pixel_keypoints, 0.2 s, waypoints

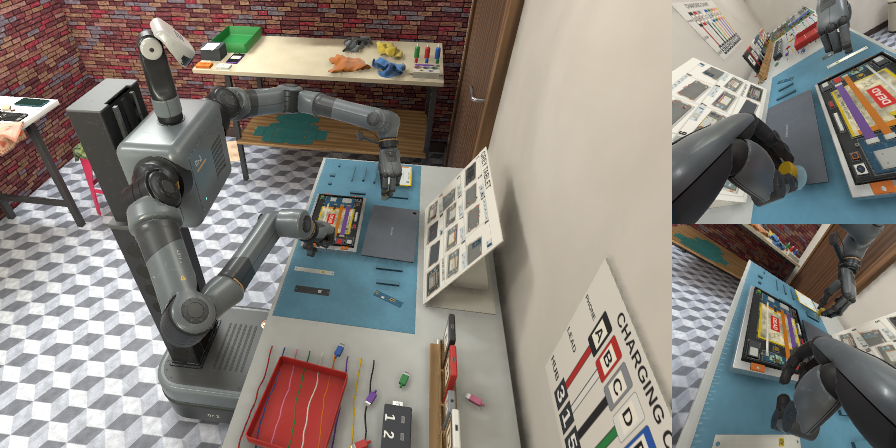R -53 74 1297, 2 73 68, 57 -57 59, 5, tips 17 31 108, 25 59 109, 6 44 75, -13 40 66. L 163 -115 1459, -2 77 63, -18 -63 76, 14, tips 16 -29 123, 25 -59 125, 6 -59 125, -14 -43 56. Base. Camera 950, -1 -76 -65

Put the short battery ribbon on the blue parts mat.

R481482516482529517486525512t501501499i500499500m500500501r500500501 L551401500547445497549450504t506466486i498522490m500514493r500500500 B500500500
